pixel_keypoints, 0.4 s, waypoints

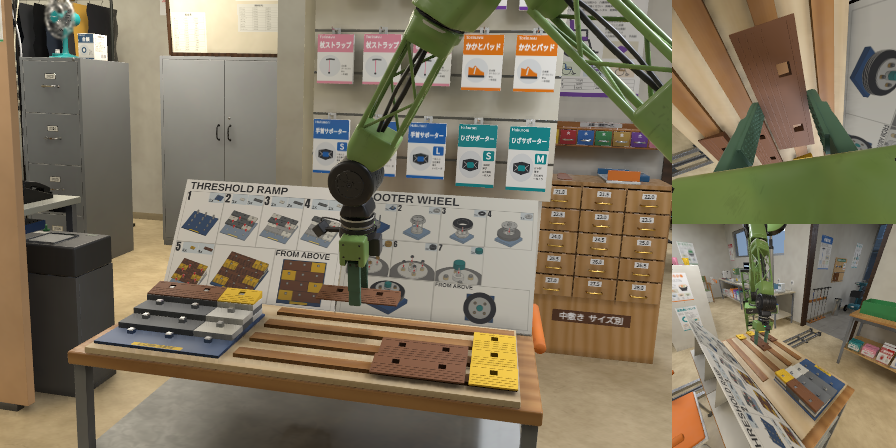R 44 139 1312, 3 92 38, 23 -38 90, 56. Base. Camera 478, 3 -98 -19

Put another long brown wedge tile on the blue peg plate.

R444513517442608520453585513 B500500500
